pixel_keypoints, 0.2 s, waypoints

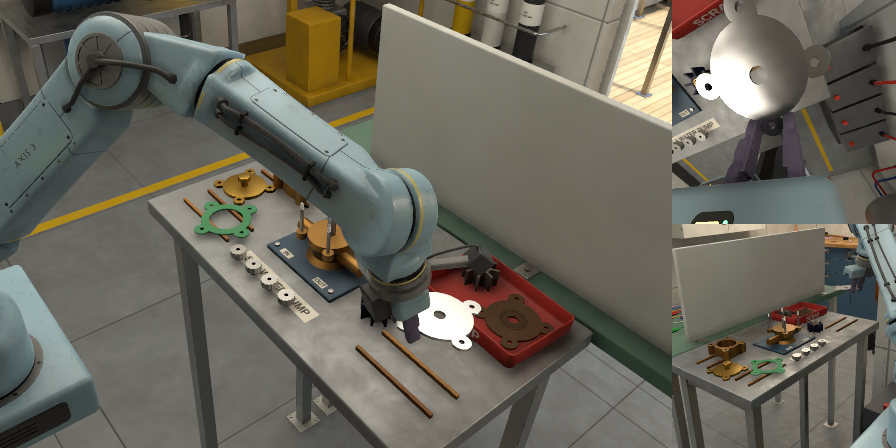R 88 125 792, 19 71 67, 42 56 -71, 24. Base. Camera 717, 4 -80 -60

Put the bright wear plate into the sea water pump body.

R550510517554598512571623526 B500500500
